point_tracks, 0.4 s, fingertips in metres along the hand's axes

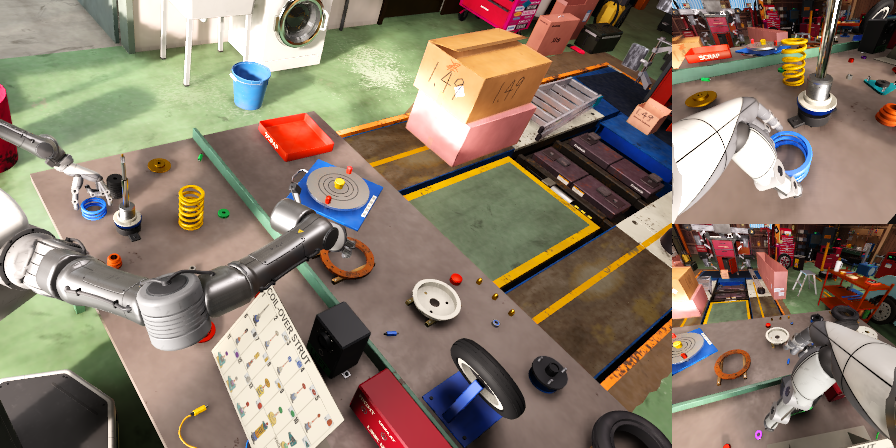R -36 44 1316, -25 26 93, 97 14 22, 104, tips 9 -10 133, 25 112 135, 7 113 135, -11 113 131. L -826 -68 1778, 5 96 27, -88 17 -44, 60, tips 10 1 134, 16 -104 136, 7 -47 80, -11 -43 71. Base. Camera 2171, 21 -70 -68
0: (332.3, 228.4, 1.204)
1: (296.6, 237.3, 1.302)
2: (344.4, 243.6, 1.329)
3 thumb: (0.009, -0.010, 0.133)
4 index: (0.025, 0.112, 0.135)
5 middle: (0.007, 0.113, 0.135)
6 ring: (-0.011, 0.113, 0.131)
10: (86.1, 168.1, 1.746)
11: (79.4, 204.8, 1.760)
12: (105.0, 201.3, 1.796)
13 thumb: (0.010, 0.001, 0.134)
14 index: (0.016, -0.104, 0.136)
15 middle: (0.007, -0.047, 0.080)
16 ring: (-0.011, -0.043, 0.071)
base: (0.000, 0.000, 0.000)

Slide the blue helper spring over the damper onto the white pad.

0: (332.3, 228.4, 1.204)
1: (296.6, 237.3, 1.302)
2: (344.3, 243.6, 1.329)
10: (86.1, 168.3, 1.746)
11: (80.8, 204.8, 1.763)
12: (103.7, 201.6, 1.795)
13 thumb: (0.011, -0.006, 0.134)
14 index: (0.016, -0.096, 0.136)
